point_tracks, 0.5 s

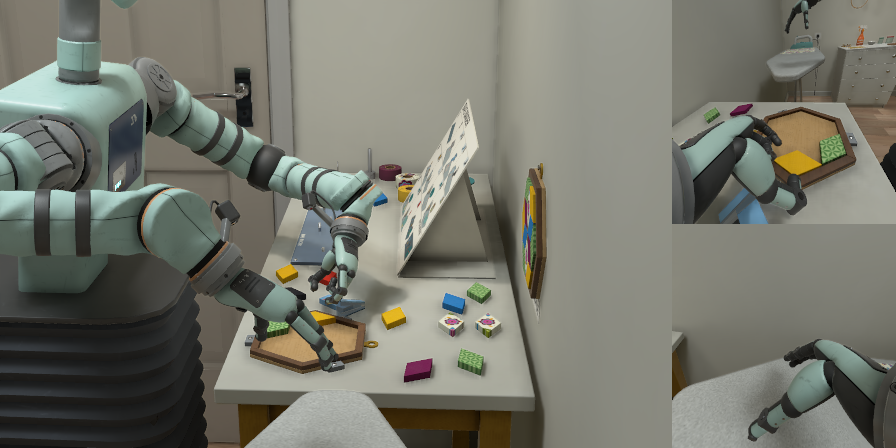R -48 137 1112, 27 74 62, 80 19 -57, 81, tips 13 -10 103, 18 89 104, 3 90 105. L -29 123 1624, -55 83 3, -43 -32 84, 29, tips 13 -11 91, 13 -67 92, 5 -37 62. Base. Camera 705, -2 -94 -34
0: (259.3, 269.3, 1.038)
1: (259.6, 333.0, 1.141)
2: (328.4, 355.8, 1.083)
3: (0.013, -0.010, 0.103)
4: (0.018, 0.089, 0.104)
5: (0.003, 0.090, 0.105)
10: (357.9, 237.3, 1.620)
11: (311.6, 291.9, 1.645)
12: (323.9, 303.3, 1.604)
13: (0.013, -0.011, 0.091)
14: (0.013, -0.067, 0.092)
15: (0.005, -0.037, 0.062)
base: (0.000, 0.000, 0.000)

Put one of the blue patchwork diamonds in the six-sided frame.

0: (259.3, 268.8, 1.038)
1: (259.6, 332.6, 1.141)
2: (328.3, 355.3, 1.084)
10: (371.3, 196.3, 1.693)
11: (335.8, 254.2, 1.725)
12: (349.3, 263.7, 1.685)
13: (0.012, -0.010, 0.091)
